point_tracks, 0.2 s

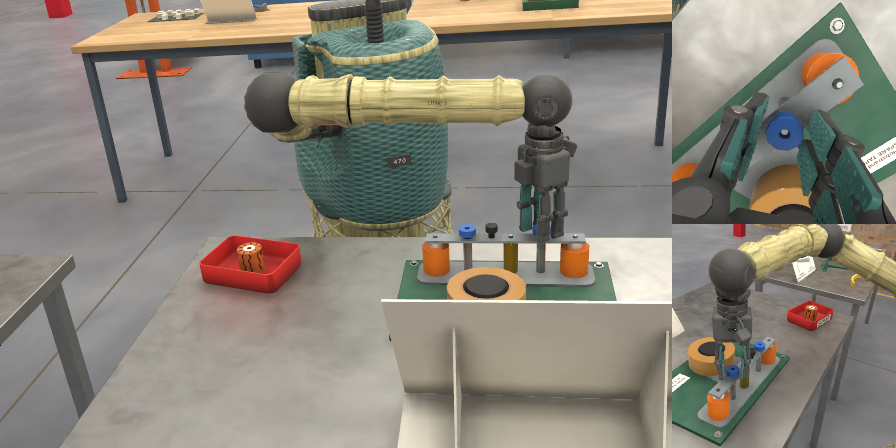R 369 1 1386, 9 89 45, 38 38 -84, 39. Camera 754, -10 -89 -44
0: (542.2, 161.6, 1.333)
1: (530.7, 217.3, 1.411)
2: (550.5, 229.8, 1.362)

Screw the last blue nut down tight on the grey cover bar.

0: (542.8, 161.7, 1.333)
1: (528.3, 218.6, 1.408)
2: (554.0, 228.8, 1.364)
